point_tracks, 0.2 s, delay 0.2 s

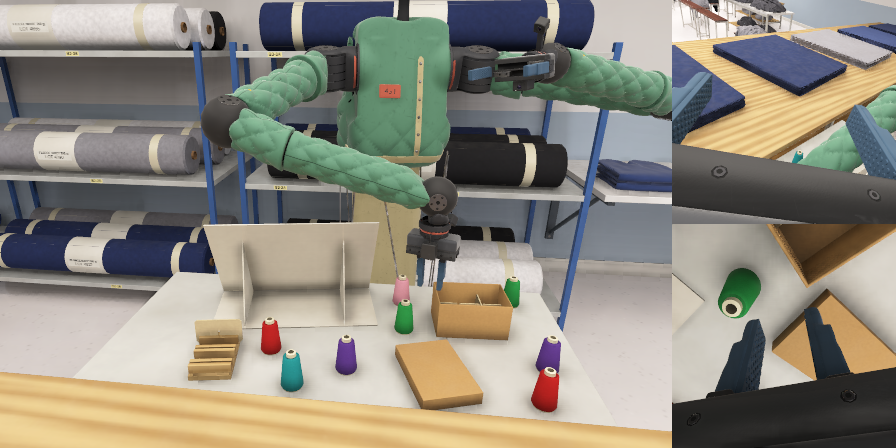R 219 136 1063, 0 94 35, 90 15 -41, 34. L 328 -302 914, -75 30 -59, -65 -17 74, 110. Base. Camera 653, 0 -93 -36
0: (432.9, 233.6, 1.021)
1: (417.8, 279.0, 1.074)
2: (440.6, 283.7, 1.053)
10: (528.6, 66.2, 0.984)
11: (470.4, 74.1, 0.962)
12: (530.1, 69.5, 0.866)
base: (0.000, 0.000, 0.000)

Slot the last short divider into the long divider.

0: (390.9, 238.4, 0.992)
1: (378.9, 283.7, 1.050)
2: (398.7, 291.1, 1.018)
10: (528.5, 66.2, 0.985)
11: (470.3, 74.1, 0.962)
12: (530.0, 69.5, 0.866)
